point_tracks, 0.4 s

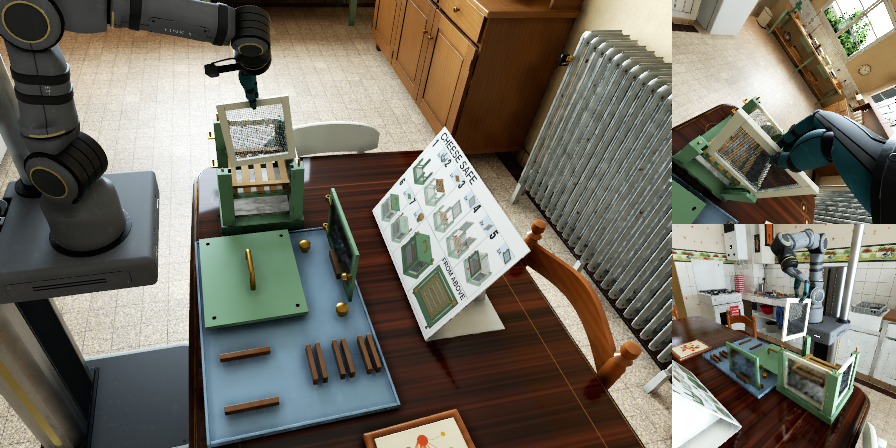R -172 -253 1003, 2 71 70, -22 -68 70, 4, tips 13 32 105, 17 49 106, 4 48 105. Base. Camera 889, 8 -72 -69
0: (242.6, 44.0, 0.919)
1: (252.1, 103.4, 0.995)
2: (251.0, 97.6, 1.011)
3: (0.013, 0.032, 0.105)
4: (0.017, 0.049, 0.106)
5: (0.004, 0.048, 0.105)
base: (0.000, 0.000, 0.000)

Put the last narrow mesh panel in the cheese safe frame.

0: (242.6, 46.5, 0.924)
1: (251.9, 104.9, 1.002)
2: (250.9, 99.9, 1.016)
3: (0.012, 0.042, 0.102)
4: (0.017, 0.044, 0.104)
5: (0.004, 0.044, 0.103)
